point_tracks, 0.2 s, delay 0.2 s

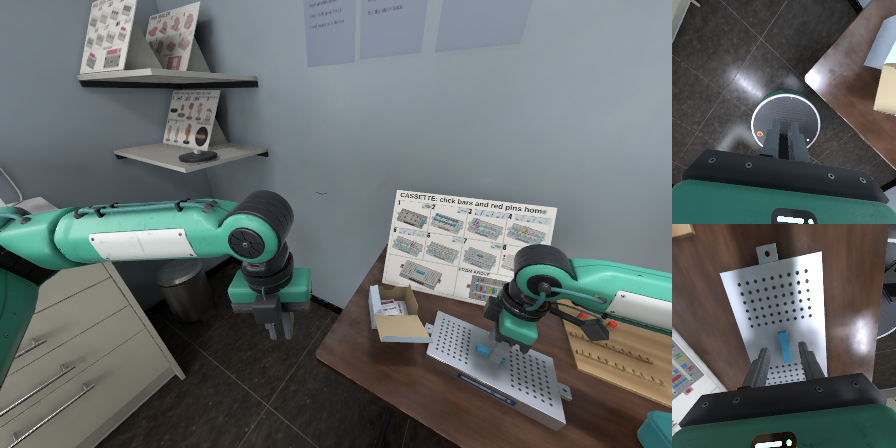R 337 258 473, -1 86 50, -53 42 -74, 42. L -93 182 384, 1 86 50, 100 -1 1, 13. Base. Camera 1301, 0 -86 -50
0: (518.1, 306.6, 0.413)
1: (494.5, 333.5, 0.496)
2: (494.3, 357.9, 0.450)
10: (270.0, 276.8, 0.323)
11: (290.5, 328.8, 0.384)
12: (270.9, 329.1, 0.384)
base: (0.000, 0.000, 0.000)

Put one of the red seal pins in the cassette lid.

0: (561.4, 294.7, 0.429)
1: (531.5, 322.7, 0.512)
2: (534.9, 345.2, 0.466)
10: (270.2, 276.9, 0.323)
11: (290.6, 328.9, 0.384)
12: (271.0, 329.2, 0.383)
